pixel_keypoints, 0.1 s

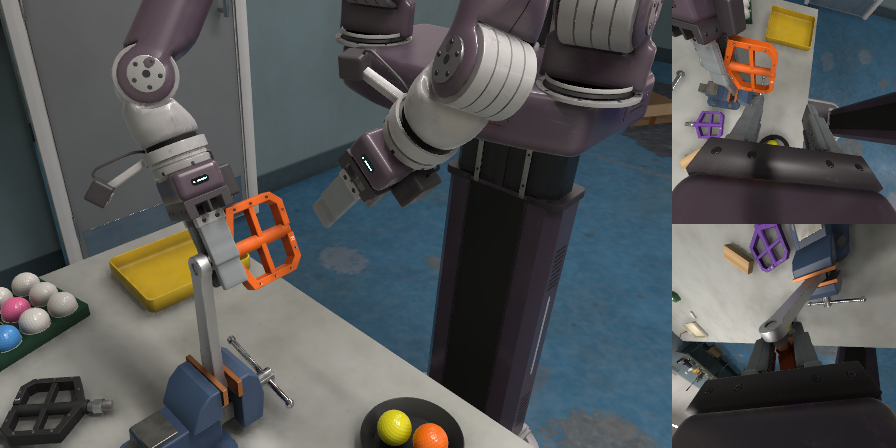R -121 55 650, 35 92 16, -46 1 89, 28. L 14 -25 637, -45 42 78, 72 -35 60, 55. Base. Camera 614, 1 -86 -51

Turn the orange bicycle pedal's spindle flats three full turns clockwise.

R341430537394565497390575488 L573377500536448500487482500 B500500500
